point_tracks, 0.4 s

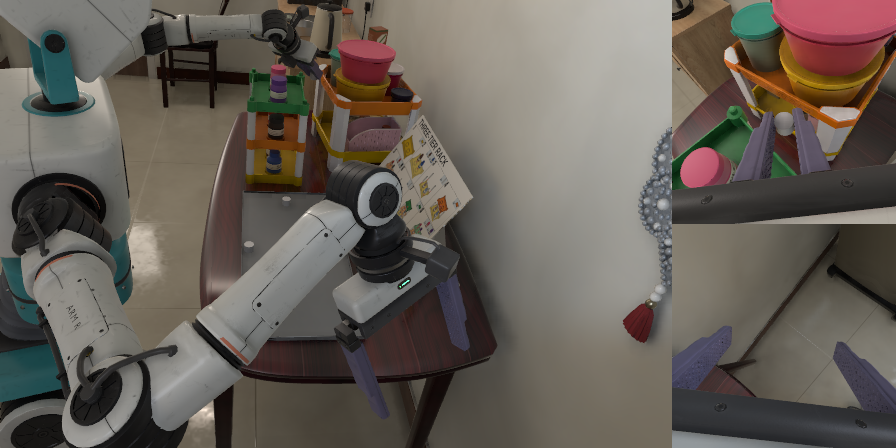R 106 184 659, 30 83 47, -78 50 -38, 128. L -64 -440 1534, 34 18 92, 84 39 -38, 23. Base. Camera 1626, 12 -81 -58
0: (396.0, 296.5, 0.603)
1: (460.5, 335.8, 0.687)
2: (374.9, 407.3, 0.631)
10: (296.1, 51.7, 1.423)
11: (318.9, 73.6, 1.526)
12: (306.8, 69.5, 1.542)
base: (0.000, 0.000, 0.000)

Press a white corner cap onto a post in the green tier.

0: (396.0, 296.7, 0.603)
1: (460.5, 336.0, 0.687)
2: (375.0, 407.5, 0.631)
10: (292.1, 48.3, 1.445)
11: (313.2, 69.5, 1.550)
12: (304.4, 66.6, 1.562)
